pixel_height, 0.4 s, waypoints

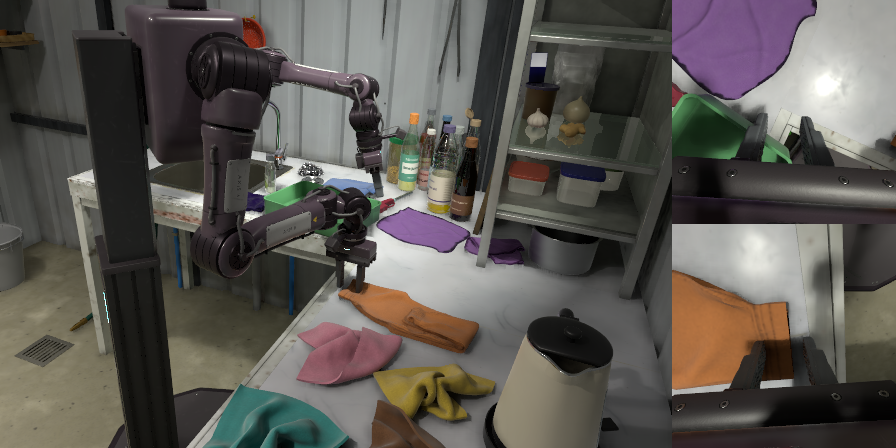R 65 659 1084, 2 100 -1, -89 2 46, 40. L 145 516 1359, 26 96 -1, -5 0 -100, 34. Camera 676, 2 42 91, 100 -5 0

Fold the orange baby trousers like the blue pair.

R349285014496500491494 L378189160
